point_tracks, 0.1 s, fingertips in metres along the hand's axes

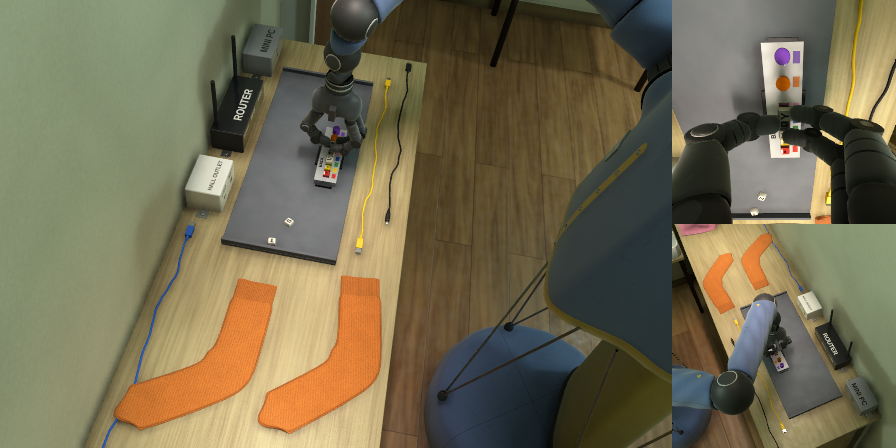R -9 -184 1473, -9 61 79, 97 24 -8, 5, tips 0 -15 159, 15 15 161, -15 9 159. Camera 1098, 8 -61 -79
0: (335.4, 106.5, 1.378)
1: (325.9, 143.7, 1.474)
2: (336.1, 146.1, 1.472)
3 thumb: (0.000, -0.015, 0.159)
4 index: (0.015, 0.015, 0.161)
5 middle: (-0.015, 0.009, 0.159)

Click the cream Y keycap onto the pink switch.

0: (335.0, 106.6, 1.378)
1: (326.6, 144.1, 1.474)
2: (334.8, 146.1, 1.472)
3 thumb: (0.000, -0.012, 0.157)
4 index: (0.015, 0.011, 0.159)
